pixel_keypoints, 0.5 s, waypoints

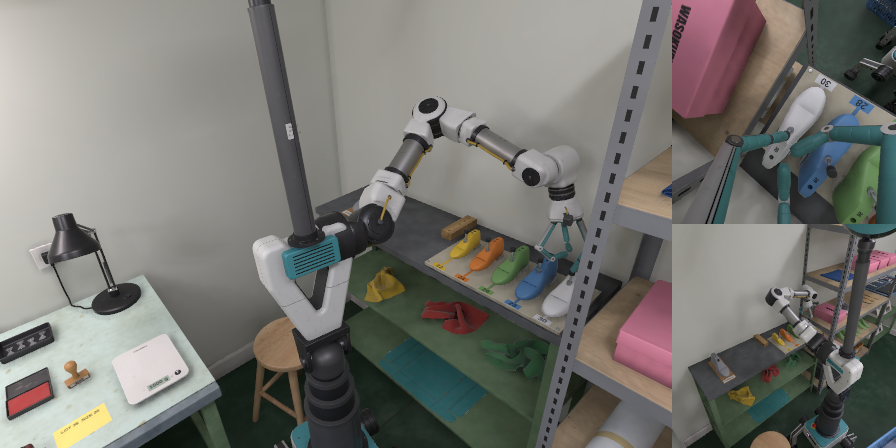R 631 118 1118, 28 92 27, -60 -5 80, 9, tips 0 0 199, 13 8 146, -14 8 146. Base. Camera 813, -9 -87 -49

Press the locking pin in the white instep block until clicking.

R725519514734579517727578511t500500500i500500500m500500500 B500500500
